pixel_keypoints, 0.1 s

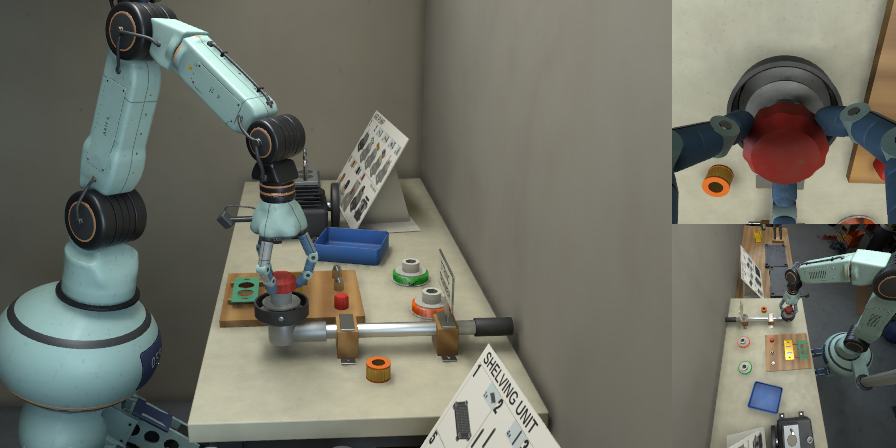R -96 98 1360, 1 95 33, 42 -30 86, 46, tips 0 -30 146, 28 15 146, -27 16 146. Base. Camera 673, -1 -95 -32

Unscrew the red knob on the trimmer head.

R443484500444590503445572497t500532484i461478475m536479477
